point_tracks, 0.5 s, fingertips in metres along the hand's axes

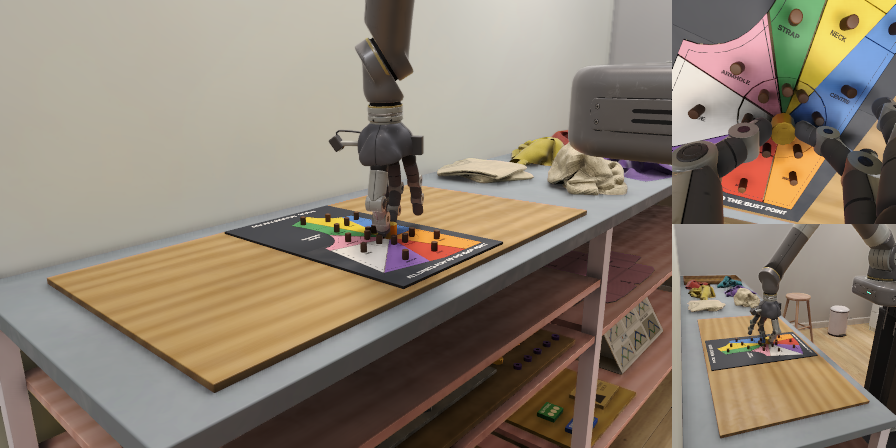R 92 -8 1027, 5 95 31, 39 -30 87, 21, tips 0 -24 175, 30 95 176, 0 20 178, -30 95 176. Base. Camera 315, -3 -96 -26
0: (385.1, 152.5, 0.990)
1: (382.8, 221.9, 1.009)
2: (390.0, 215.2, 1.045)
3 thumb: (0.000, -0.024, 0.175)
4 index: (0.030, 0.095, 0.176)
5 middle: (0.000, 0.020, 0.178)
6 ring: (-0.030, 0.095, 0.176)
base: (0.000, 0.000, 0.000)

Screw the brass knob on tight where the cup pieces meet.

0: (386.7, 152.6, 0.989)
1: (386.1, 220.8, 1.014)
2: (389.2, 216.4, 1.038)
3 thumb: (0.000, -0.014, 0.172)
4 index: (0.030, 0.095, 0.177)
5 middle: (0.000, 0.003, 0.171)
